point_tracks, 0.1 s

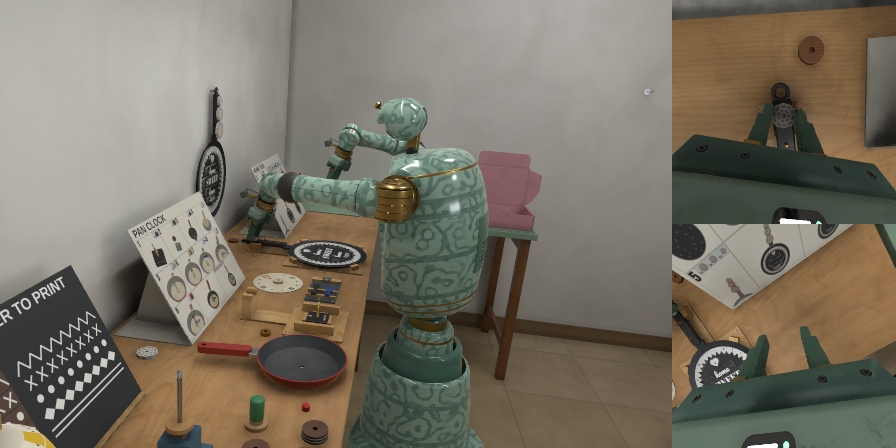R -23 -163 2059, -38 84 40, 45 -21 87, 44. L -298 42 1867, -38 84 39, 43 -22 88, 31. Base. Camera 631, 8 -96 -28
0: (340.8, 155.2, 2.011)
1: (325.5, 183.1, 2.031)
2: (332.9, 180.8, 2.087)
10: (263.0, 206.4, 1.819)
11: (256.3, 233.0, 1.889)
12: (248.2, 236.4, 1.844)
base: (0.000, 0.000, 0.000)

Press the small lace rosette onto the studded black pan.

0: (340.6, 155.1, 2.011)
1: (325.3, 183.0, 2.031)
2: (332.8, 180.7, 2.087)
10: (262.8, 205.8, 1.819)
11: (255.4, 232.8, 1.884)
12: (248.8, 235.6, 1.848)
